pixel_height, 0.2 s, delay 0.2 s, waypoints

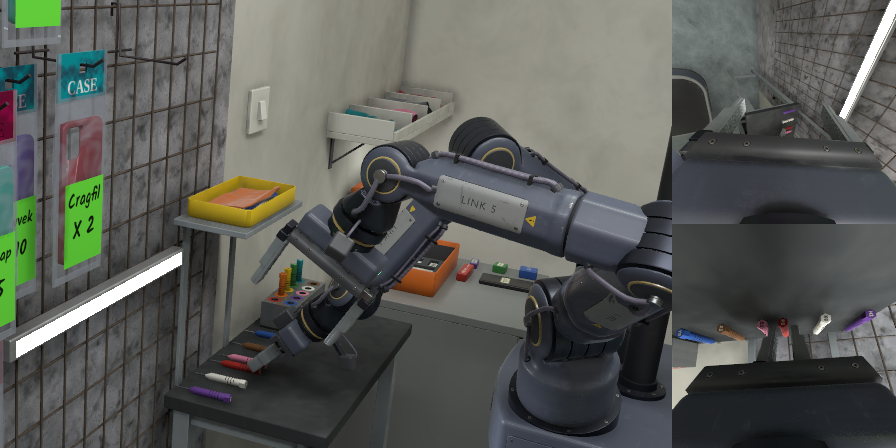R -65 686 1462, -67 71 23, -34 -1 -94, 19. L -6 423 1077, -45 87 22, -82 -50 28, 110. Base. Camera 713, 3 28 96, 99 -10 0

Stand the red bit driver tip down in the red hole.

R254363020500499500500 L296303290500500500500 B500501500
